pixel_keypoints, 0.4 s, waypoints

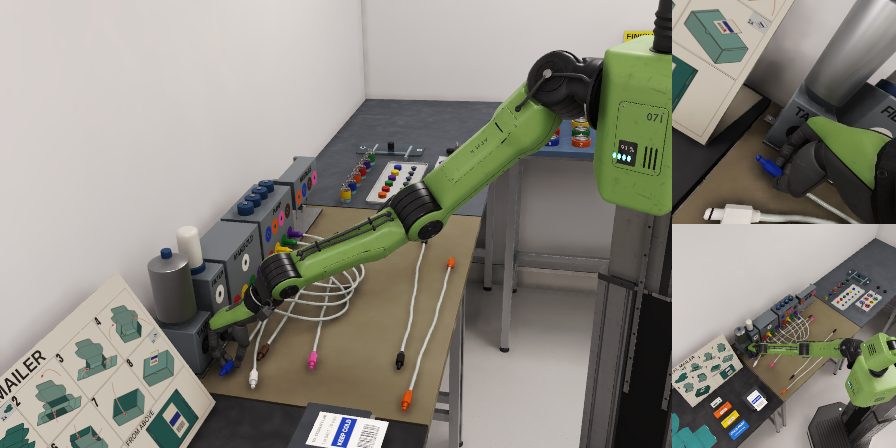R -209 267 1421, -2 92 39, -96 -13 25, 7, tips 14 33 125, 24 58 125, 6 52 124, -10 41 63. Base. Camera 1720, -6 -90 -43

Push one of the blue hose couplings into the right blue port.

R390625500398706500388703499t502519494i499492497m500496498r500501497 B500500500
